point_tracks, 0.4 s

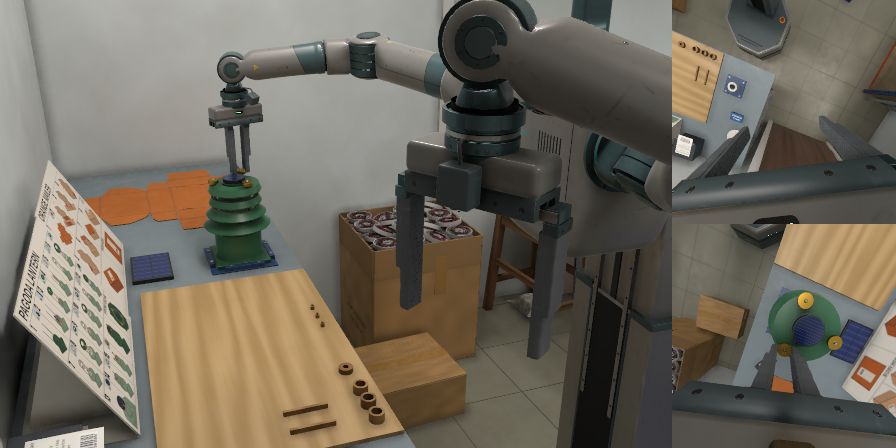R -250 -145 1806, 2 93 38, -85 21 -47, 24. L 128 88 659, 2 93 38, 75 24 -62, 128. Base. Camera 770, -2 -93 -38
0: (235.4, 121.8, 1.760)
1: (246.5, 165.7, 1.816)
2: (231.0, 168.6, 1.795)
10: (477.5, 196.4, 0.613)
11: (542.7, 342.6, 0.613)
12: (406.4, 292.2, 0.704)
base: (0.000, 0.000, 0.000)

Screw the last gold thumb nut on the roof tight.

0: (236.9, 121.9, 1.761)
1: (243.8, 167.6, 1.802)
2: (237.1, 166.8, 1.810)
10: (477.6, 196.4, 0.613)
11: (542.7, 342.7, 0.613)
12: (406.4, 292.1, 0.704)
base: (0.000, 0.000, 0.001)
